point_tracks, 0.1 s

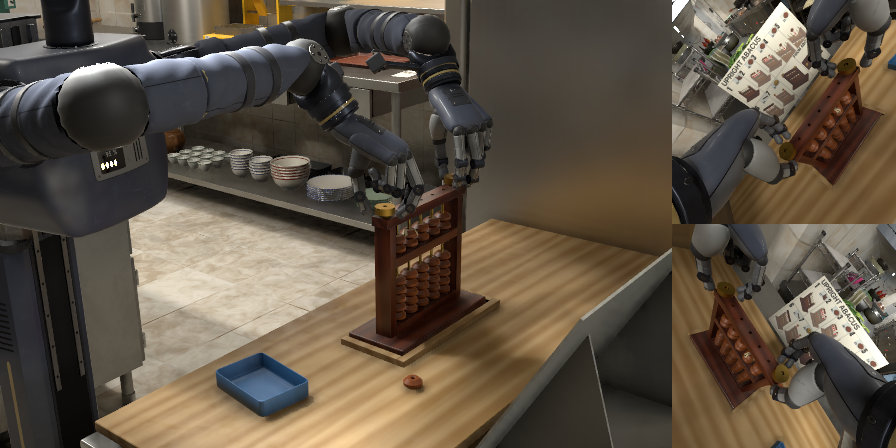R 67 -25 1196, 3 94 34, 98 5 -21, 35, tips 15 22 124, 24 72 125, 6 72 125, -10 40 66, -21 39 59. L 180 -74 1321, 3 94 35, -44 -30 85, 34, tips 15 -22 125, 24 -71 125, 6 -72 125, -10 -40 64, -22 -39 58. Base. Camera 614, -3 -94 -34
0: (382.3, 120.5, 1.155)
1: (363.8, 204.4, 1.202)
2: (402.9, 206.1, 1.190)
3: (0.015, 0.022, 0.124)
4: (0.024, 0.072, 0.125)
5: (0.006, 0.072, 0.125)
6: (-0.010, 0.040, 0.066)
7: (-0.021, 0.039, 0.059)
10: (453.7, 97.4, 1.279)
11: (442.4, 170.2, 1.344)
12: (462.1, 179.3, 1.298)
13: (0.015, -0.022, 0.125)
14: (0.024, -0.071, 0.125)
15: (0.006, -0.072, 0.125)
16: (-0.010, -0.040, 0.064)
17: (-0.022, -0.039, 0.058)
base: (0.000, 0.000, 0.000)

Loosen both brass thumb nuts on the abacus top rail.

0: (382.8, 120.5, 1.156)
1: (366.8, 202.0, 1.211)
2: (400.3, 208.5, 1.182)
3: (0.016, 0.022, 0.124)
5: (0.006, 0.071, 0.125)
7: (-0.021, 0.039, 0.060)
10: (454.8, 97.3, 1.279)
11: (449.8, 169.6, 1.346)
12: (456.5, 179.9, 1.295)
13: (0.015, -0.023, 0.125)
16: (-0.010, -0.040, 0.066)
17: (-0.021, -0.039, 0.059)
